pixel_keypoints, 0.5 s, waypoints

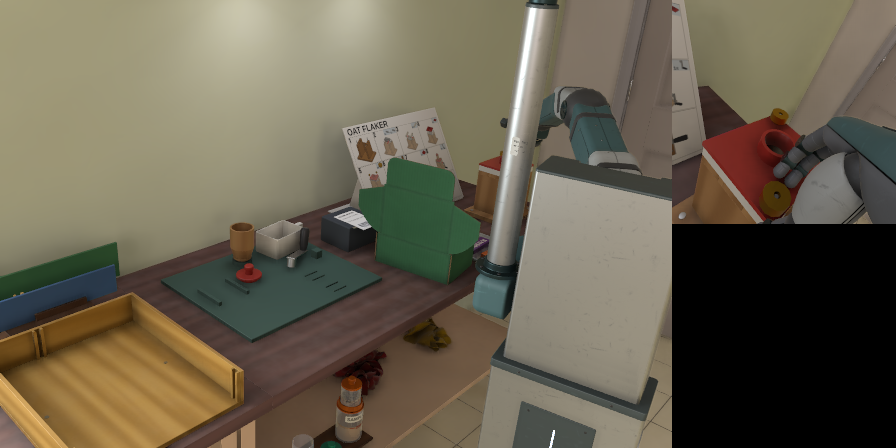R 531 -180 2035, -31 79 53, 41 -39 82, 45, tips 13 14 125, 21 73 125, 4 74 125. Base. Camera 1613, 5 -92 -40

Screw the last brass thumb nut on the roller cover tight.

R691360500671415502675406498t502506500i500500500m500499500 B500500501
